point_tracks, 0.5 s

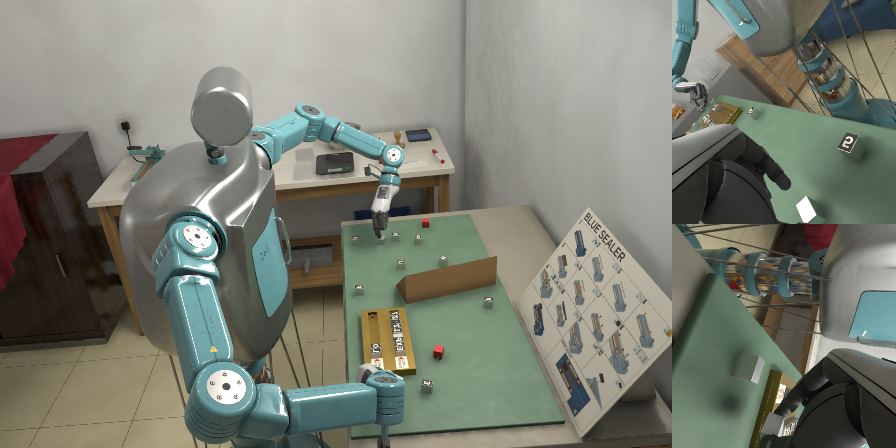R 117 328 1164, 59 24 77, -72 -27 64, 7, tips 15 31 124, 16 62 125, 7 45 63. L 140 18 1713, 10 87 48, 35 -48 80, 23, tips 15 -21 124, 16 -73 125, 6 -44 74. Base. Camera 912, -10 -87 -48
0: (359.2, 380.5, 1.071)
1: (396.9, 384.6, 1.155)
2: (386.4, 378.7, 1.173)
3: (0.015, 0.031, 0.124)
4: (0.016, 0.062, 0.125)
5: (0.007, 0.045, 0.063)
10: (378.5, 193.8, 1.655)
11: (382.8, 225.6, 1.730)
12: (378.8, 232.5, 1.696)
13: (0.015, -0.021, 0.124)
14: (0.016, -0.073, 0.125)
15: (0.006, -0.044, 0.074)
base: (0.000, 0.000, 0.000)

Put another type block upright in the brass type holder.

0: (358.2, 396.9, 1.084)
1: (396.9, 396.0, 1.167)
2: (389.6, 391.4, 1.180)
3: (0.017, 0.049, 0.118)
4: (0.018, 0.046, 0.119)
10: (378.6, 193.8, 1.655)
11: (382.9, 225.6, 1.731)
12: (378.9, 232.6, 1.696)
14: (0.015, -0.072, 0.125)
15: (0.006, -0.044, 0.073)
